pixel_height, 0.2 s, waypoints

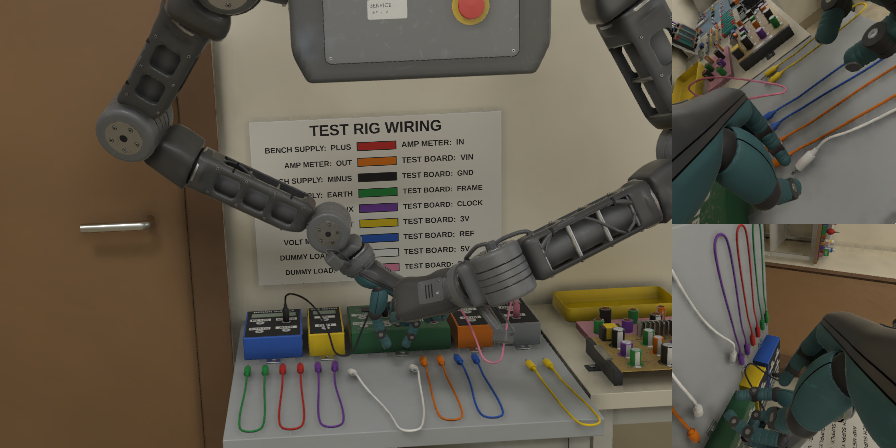R 103 481 1385, -3 52 86, -100 0 -4, 13, tips 15 27 124, 15 67 126, 6 43 74, -10 41 66. L 78 553 1485, -1 100 0, -100 -1 -5, 7, tips 15 -31 124, 15 -63 125, 7 -43 74, -10 -40 66. Base. Camera 610, -1 23 97, 100 4 0

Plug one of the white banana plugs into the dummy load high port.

R414317130502500500499t500500500i500501499m500500500r500500500 L405339055500500500501t500500500i500500500m500500500r500500500 B500500500
